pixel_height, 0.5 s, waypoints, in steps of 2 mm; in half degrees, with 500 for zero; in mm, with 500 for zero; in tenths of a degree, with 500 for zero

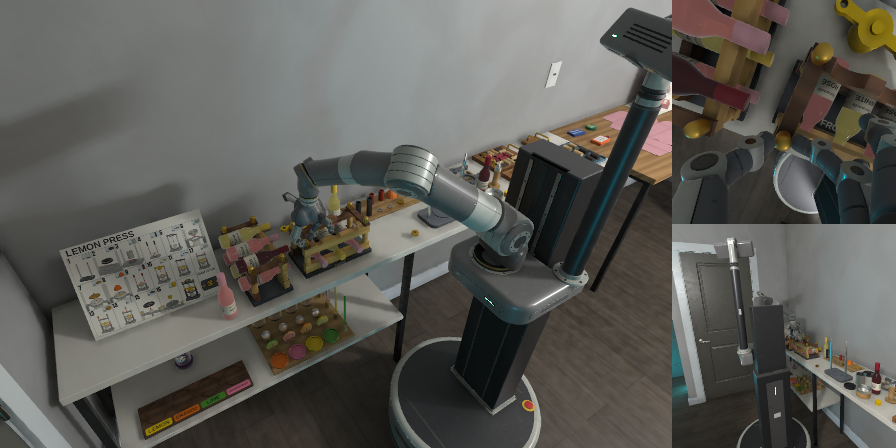R -115 941 1114, -10 99 10, 64 -1 77, 17, tips 0 -22 175, 30 94 176, 0 18 176, -30 98 176. Base. Camera 1906, -1 62 79, 100 1 0

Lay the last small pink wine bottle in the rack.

R304235491500499500510t500494501i500517491m500506501r500517489 B500500500
